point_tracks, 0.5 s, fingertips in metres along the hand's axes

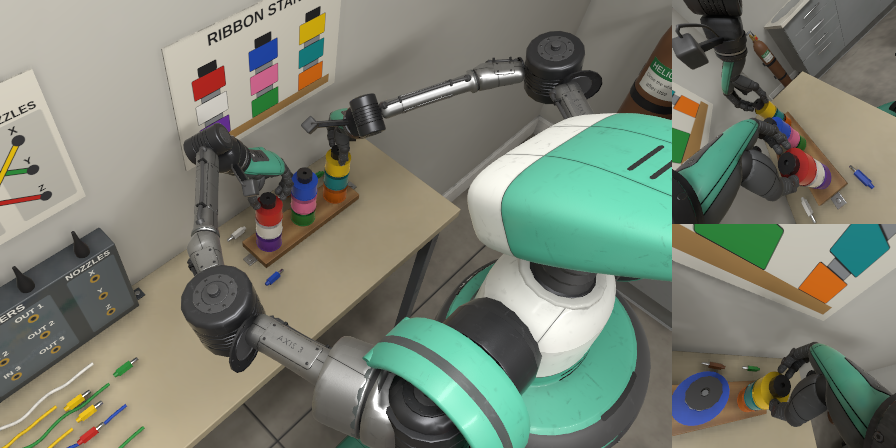R 7 -157 1271, -6 60 80, -22 -79 57, 40, tips 15 19 124, 24 75 125, 6 74 125, -10 40 65, -22 40 59. L -134 -52 1178, -7 60 80, -80 44 -40, 40, tips 15 -19 125, 24 -74 125, 6 -75 126, -10 -41 65, -22 -39 59. Base. Camera 1081, 7 -60 -80
0: (342.2, 107.6, 1.175)
1: (341.2, 159.9, 1.254)
2: (335.0, 139.9, 1.288)
3 thumb: (0.015, 0.019, 0.124)
4 index: (0.024, 0.075, 0.125)
5 middle: (0.006, 0.074, 0.125)
6 ring: (-0.010, 0.040, 0.065)
7 little: (-0.022, 0.040, 0.059)
10: (266.4, 155.2, 1.082)
11: (254.9, 203.4, 1.166)
12: (280.5, 190.6, 1.190)
13 thumb: (0.015, -0.019, 0.125)
14 index: (0.024, -0.074, 0.125)
15 middle: (0.006, -0.075, 0.126)
16 ring: (-0.010, -0.041, 0.065)
17 little: (-0.022, -0.039, 0.059)
base: (0.000, 0.000, 0.000)

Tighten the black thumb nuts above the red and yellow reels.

0: (341.9, 108.4, 1.174)
1: (346.4, 159.1, 1.257)
2: (329.4, 142.2, 1.283)
7 little: (-0.021, 0.040, 0.059)
10: (265.6, 156.2, 1.082)
11: (258.7, 208.3, 1.160)
12: (275.2, 188.6, 1.194)
13 thumb: (0.016, -0.019, 0.125)
16 ring: (-0.010, -0.040, 0.065)
17 little: (-0.021, -0.039, 0.059)
